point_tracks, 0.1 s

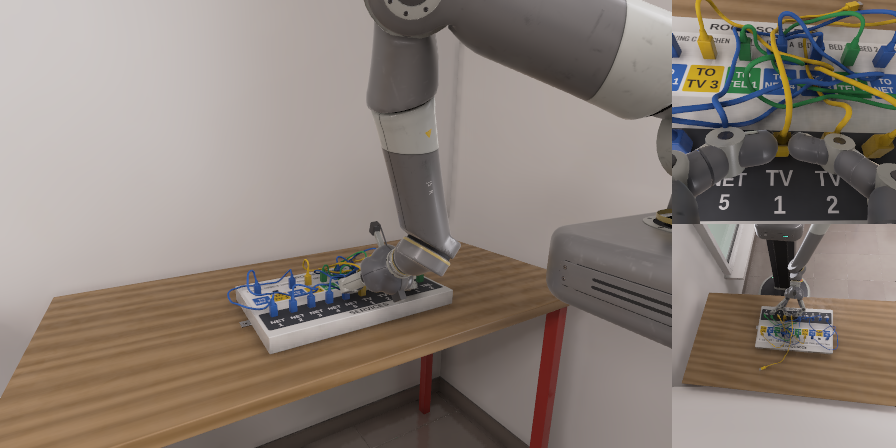R 64 140 873, -33 36 87, 90 -14 40, 7, tips 0 -17 158, 30 124 158, 0 13 161, -30 124 158. Base. Camera 404, -1 -97 -23
0: (385.5, 270.2, 0.769)
1: (357.2, 284.5, 0.868)
2: (367.4, 282.1, 0.879)
3: (0.000, -0.017, 0.158)
4: (0.030, 0.124, 0.158)
5: (0.000, 0.013, 0.161)
6: (-0.030, 0.124, 0.158)
base: (0.000, 0.000, 0.000)

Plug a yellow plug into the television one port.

0: (384.2, 271.0, 0.770)
1: (353.4, 286.0, 0.866)
2: (370.9, 281.8, 0.884)
3: (0.000, -0.026, 0.159)
4: (0.030, 0.126, 0.155)
5: (0.000, 0.024, 0.159)
6: (-0.030, 0.127, 0.155)
